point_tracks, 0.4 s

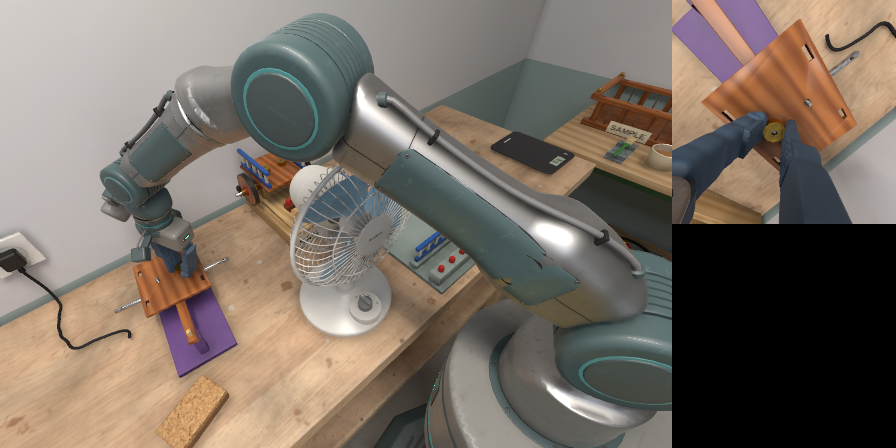R -348 90 721, -10 67 74, -93 -33 17, 23. Base. Camera 658, -4 -71 -70
0: (159.1, 227.8, 0.633)
1: (183.5, 267.6, 0.717)
2: (166.8, 260.8, 0.725)
base: (0.000, 0.000, 0.000)

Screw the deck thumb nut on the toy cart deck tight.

0: (159.1, 227.9, 0.634)
1: (179.3, 265.8, 0.720)
2: (171.7, 262.2, 0.725)
